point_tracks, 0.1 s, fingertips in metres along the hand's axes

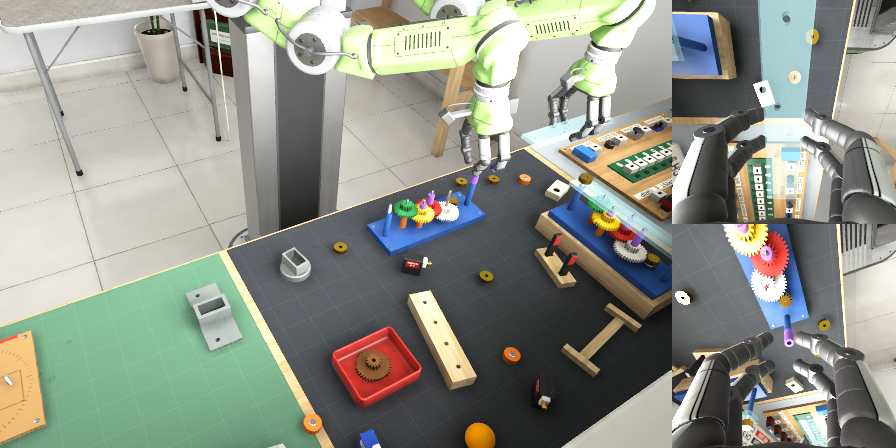R 286 -122 961, 11 70 71, -21 -68 70, 22, tips 19 -19 146, 18 19 147, -18 18 146, -18 -19 146. L 499 -207 1045, -6 73 69, -48 -62 62, 38, tips 19 26 146, 18 -27 146, -18 -27 146, -18 27 145. Base. Camera 688, 6 -72 -69
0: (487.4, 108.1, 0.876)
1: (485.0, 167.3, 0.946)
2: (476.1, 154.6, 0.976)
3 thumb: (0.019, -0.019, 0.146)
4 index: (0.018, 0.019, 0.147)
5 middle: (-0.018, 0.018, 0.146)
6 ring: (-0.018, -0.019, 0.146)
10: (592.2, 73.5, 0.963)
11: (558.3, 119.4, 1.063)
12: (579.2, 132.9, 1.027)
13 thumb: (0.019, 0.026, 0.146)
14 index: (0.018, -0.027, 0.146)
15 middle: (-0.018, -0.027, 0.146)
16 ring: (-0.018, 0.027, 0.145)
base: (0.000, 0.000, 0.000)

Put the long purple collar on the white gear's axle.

0: (494.4, 103.9, 0.882)
1: (492.3, 162.7, 0.953)
2: (482.3, 150.4, 0.982)
4 index: (0.018, 0.019, 0.146)
5 middle: (-0.018, 0.019, 0.146)
10: (592.2, 73.2, 0.962)
11: (560.9, 120.9, 1.058)
12: (576.4, 130.9, 1.031)
13 thumb: (0.019, 0.004, 0.137)
14 index: (0.018, 0.007, 0.131)
15 middle: (-0.018, 0.007, 0.132)
16 ring: (-0.018, -0.008, 0.129)
